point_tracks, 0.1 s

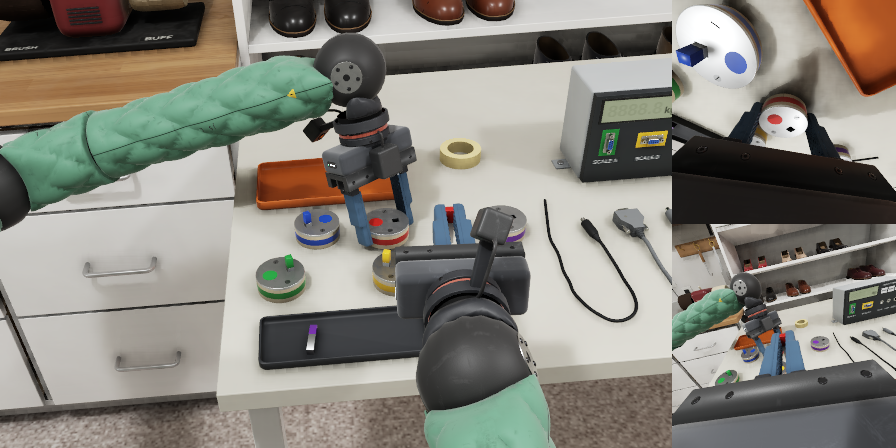R 112 -5 709, 4 -57 82, 100 -5 -7, 7. L 64 2 949, 23 90 37, 80 -39 46, 59. Camera 585, -5 -81 -59
0: (462.2, 297.2, 0.610)
1: (435.0, 218.3, 0.710)
2: (462.5, 217.0, 0.708)
10: (364.4, 138.3, 0.905)
11: (406.7, 212.9, 0.968)
12: (360.4, 236.5, 0.931)

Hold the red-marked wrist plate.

0: (461.1, 302.9, 0.602)
1: (438.4, 222.1, 0.702)
2: (459.2, 221.3, 0.700)
10: (365.7, 121.5, 0.882)
11: (406.0, 200.9, 0.941)
12: (363.8, 221.2, 0.910)
